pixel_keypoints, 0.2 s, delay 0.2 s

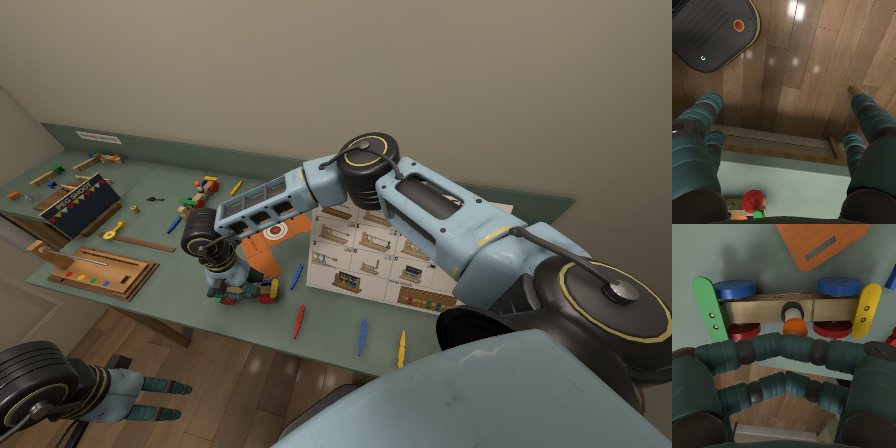R -230 168 584, 0 69 72, 100 0 1, 0, tips 19 -6 105, 19 3 103, -19 5 107, -19 -4 106. L -345 319 438, 0 64 77, -100 -5 4, 105, tips 19 63 131, 19 -59 133, -19 -63 131, -19 64 131. Base. Head -32 50. Camera 618, 0 -64 -77

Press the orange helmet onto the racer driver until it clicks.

R388555483398598484410598484t500496502i500505504m500502499r500497501 L261749501i500500499m500500500r500501500 B500500500
